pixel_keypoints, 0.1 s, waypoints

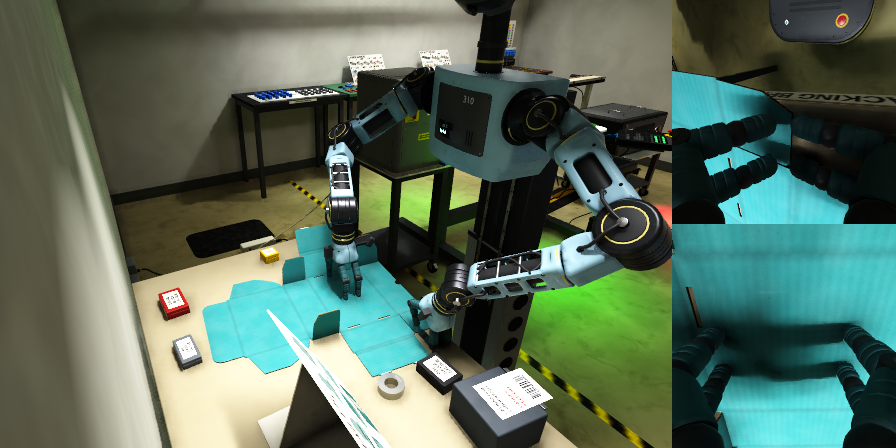R 20 161 1161, 1 89 45, 39 42 -82, 96, tips 19 -56 131, 19 56 131, -19 56 131, -19 -56 131. L 212 254 1016, -17 59 79, 35 78 -51, 9, tips 18 12 108, 19 -13 109, -19 -13 109, -19 12 108. Base. Camera 689, -1 -89 -46

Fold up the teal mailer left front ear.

R506533505498574502514604508t500500500i500500500m500500501r500501501 L602621504587663502581643506t500501501i500500500m500500500r500502503 B500500500
